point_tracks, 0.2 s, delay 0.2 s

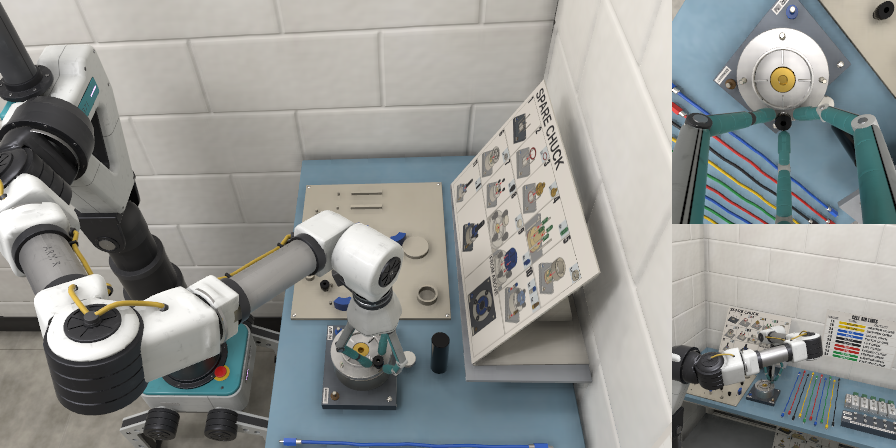R 74 236 1086, 9 64 76, 98 -21 5, 24, tips 0 -18 199, 16 9 199, -16 10 199. Base. Camera 1073, -9 -64 -76
0: (374.3, 322.9, 0.995)
1: (365.1, 361.7, 1.085)
2: (389.9, 356.2, 1.087)
3: (0.000, -0.018, 0.199)
4: (0.016, 0.009, 0.199)
5: (-0.016, 0.010, 0.199)
base: (0.000, 0.000, 0.000)

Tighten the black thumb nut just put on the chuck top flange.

0: (374.9, 322.8, 0.996)
1: (374.9, 370.3, 1.073)
2: (380.3, 347.8, 1.100)
4: (0.016, 0.010, 0.199)
